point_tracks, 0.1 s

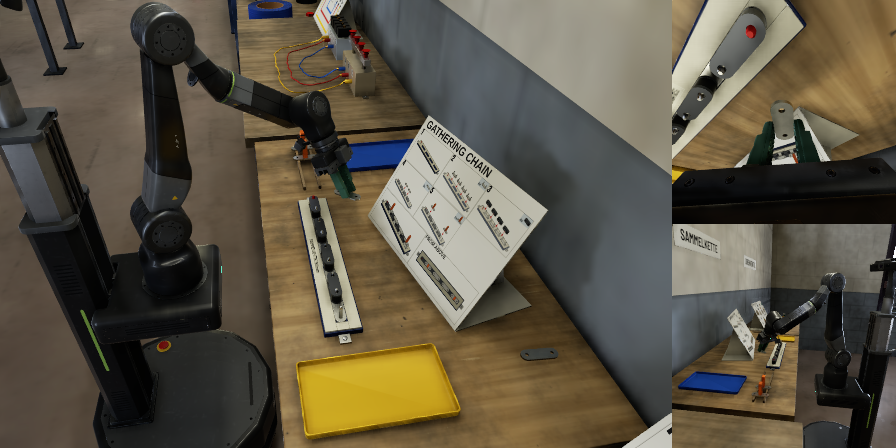R 29 -86 1277, 40 84 36, 49 -53 69, 23. Base. Camera 793, 0 -79 -61
0: (327.2, 147.0, 1.234)
1: (342.5, 193.5, 1.263)
2: (350.5, 185.3, 1.292)
base: (0.000, 0.000, 0.000)

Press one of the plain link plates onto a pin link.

0: (322.2, 148.0, 1.218)
1: (337.4, 194.3, 1.250)
2: (342.4, 190.7, 1.262)
